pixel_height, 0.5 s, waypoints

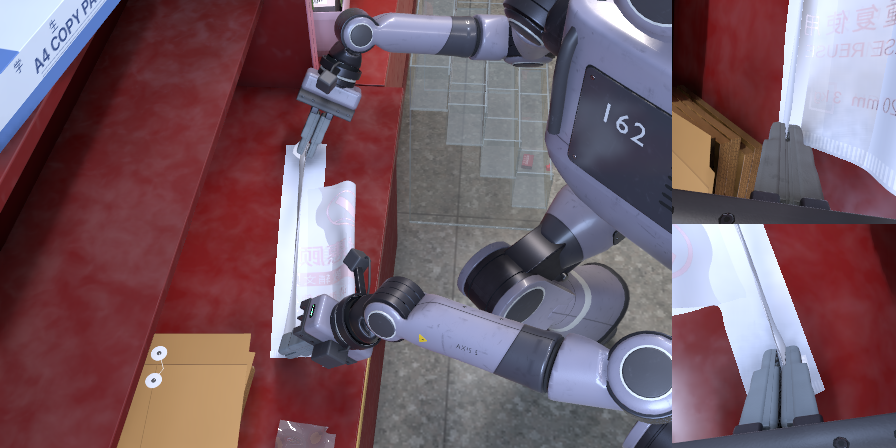R -114 943 954, -44 78 -44, -90 -39 20, 6. L -126 942 572, -68 70 21, 70 71 -10, 2. Camera 968, -5 77 64, 100 7 0

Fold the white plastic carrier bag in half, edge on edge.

R306146026500500500494 L290344027500500500498
